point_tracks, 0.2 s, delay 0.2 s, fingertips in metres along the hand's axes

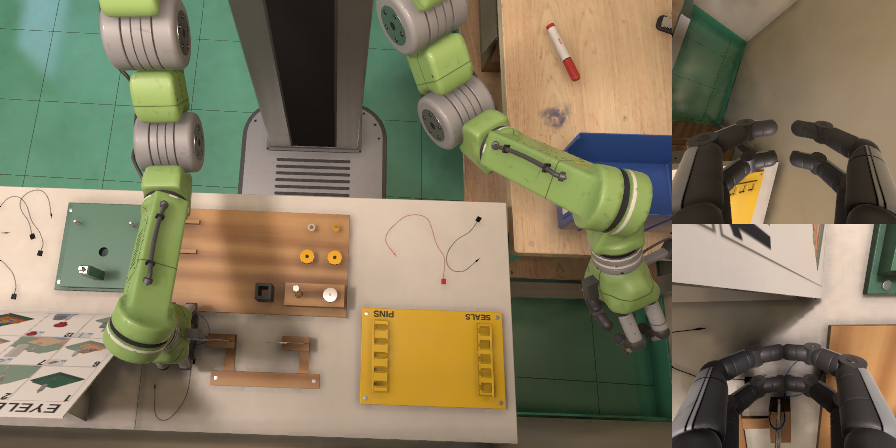R -271 200 956, -5 25 97, 3 -97 25, 0, tips 18 -6 130, 18 5 130, -18 5 130, -18 -6 130. L 425 157 791, 37 74 56, 21 53 -83, 13, tips 18 14 131, 18 -14 131, -18 -14 131, -18 14 131. Base. Camera 976, 0 -26 -97
0: (165.1, 331.9, 0.840)
1: (182.0, 341.6, 0.954)
2: (183.1, 330.1, 0.959)
3 thumb: (0.018, -0.006, 0.130)
4 index: (0.018, 0.005, 0.130)
5 middle: (-0.018, 0.005, 0.130)
6 ring: (-0.018, -0.006, 0.130)
10: (617.9, 274.0, 0.723)
11: (631.7, 337.7, 0.777)
12: (617.2, 322.4, 0.804)
13 thumb: (0.018, 0.014, 0.131)
14 index: (0.018, -0.014, 0.131)
15 middle: (-0.018, -0.014, 0.131)
16 ring: (-0.018, 0.014, 0.131)
base: (0.000, 0.000, 0.000)

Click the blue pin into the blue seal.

0: (168.3, 332.0, 0.842)
1: (184.8, 341.6, 0.955)
2: (185.9, 330.1, 0.960)
3 thumb: (0.018, 0.001, 0.126)
4 index: (0.018, -0.005, 0.124)
5 middle: (-0.018, -0.004, 0.124)
6 ring: (-0.018, 0.004, 0.124)
10: (617.8, 274.0, 0.723)
11: (631.5, 337.7, 0.777)
12: (617.1, 322.4, 0.804)
15 middle: (-0.018, -0.014, 0.130)
16 ring: (-0.018, 0.014, 0.130)
